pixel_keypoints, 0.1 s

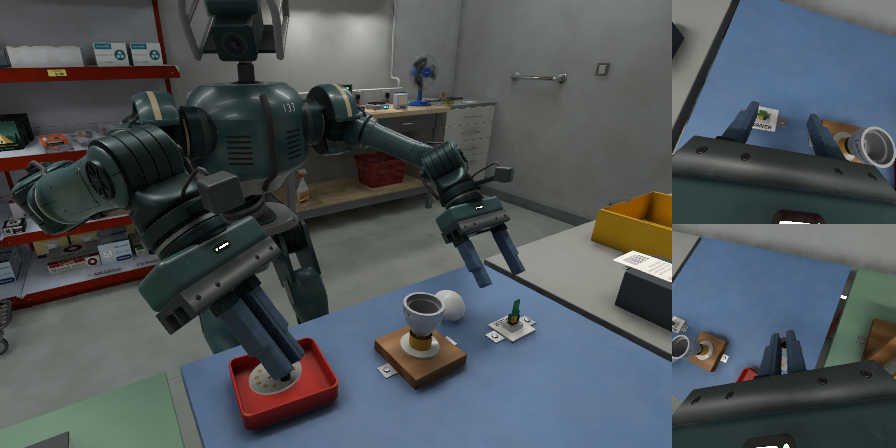R -47 116 343, 61 79 1, -45 35 -82, 9. L 262 78 629, 36 89 -29, -87 20 -46, 68. Base. Camera 431, 0 -92 -39

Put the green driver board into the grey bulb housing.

R363533500454683495438709506 L641482525657589526691567525
